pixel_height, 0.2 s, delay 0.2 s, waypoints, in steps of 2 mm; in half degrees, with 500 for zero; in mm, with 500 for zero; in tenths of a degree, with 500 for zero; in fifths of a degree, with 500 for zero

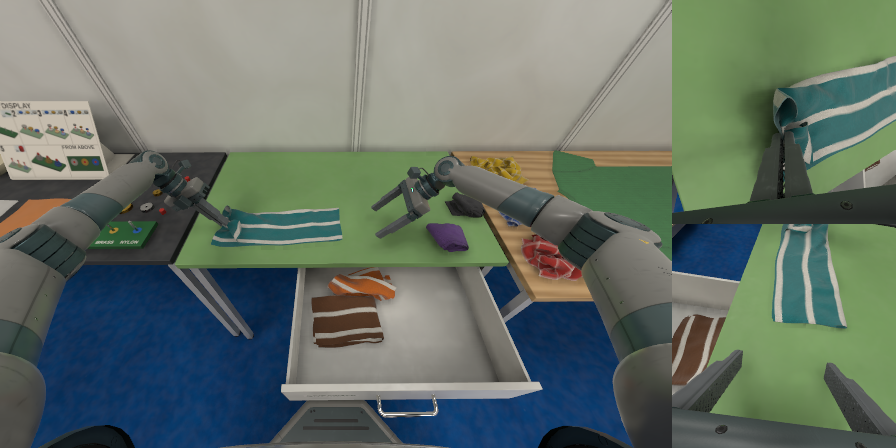R 139 601 553, -67 74 -1, -1 0 100, 110. L -386 629 572, 49 87 0, 87 -49 0, 3. Base. Head 0 48. Camera 1468, 0 75 67, 100 0 0

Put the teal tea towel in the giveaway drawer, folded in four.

R377219433500500500500 L222222417500500499502 B500500500 E501500
